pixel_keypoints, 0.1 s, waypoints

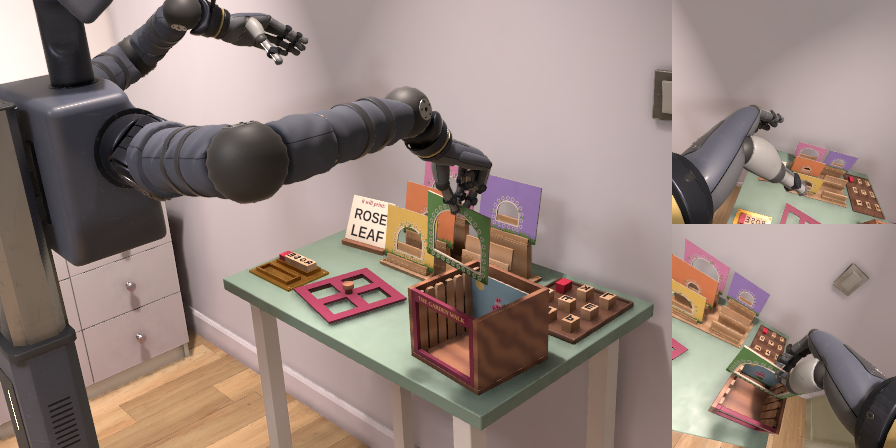R 196 -31 1317, 11 87 48, 81 -36 47, 0, tips 15 40 124, 24 53 126, 6 53 125, -10 43 56, -22 42 50. L -92 -346 1634, 80 61 -1, -37 47 -80, 96, tips 15 12 123, 21 -106 124, 4 -106 125, -13 -107 122, -28 -104 102. Base. Camera 765, -8 -92 -38

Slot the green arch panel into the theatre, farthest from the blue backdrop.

R612393477611500479621493479t502513495i499493498m500494497r500500500l500500500 L406186500 B500500500
